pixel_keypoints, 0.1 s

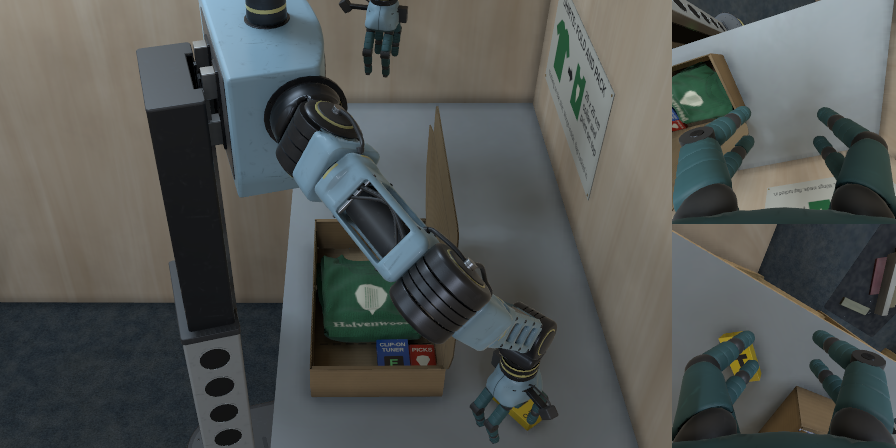R 284 324 1356, 0 75 66, -88 32 -36, 60, tips 19 -38 131, 19 38 131, -19 38 131, -19 -38 131. L 96 -346 1710, 1 75 66, 27 -64 72, 69, tips 18 42 131, 19 -42 131, -19 -43 131, -19 43 131. Base. Camera 1222, -1 -75 -66

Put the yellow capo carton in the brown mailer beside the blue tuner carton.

R690695532697745532660778528t500500500i500500500m500500500r500500500 L546174500549238500540269500t500499500i500500500m500500500r500500500 B500500500
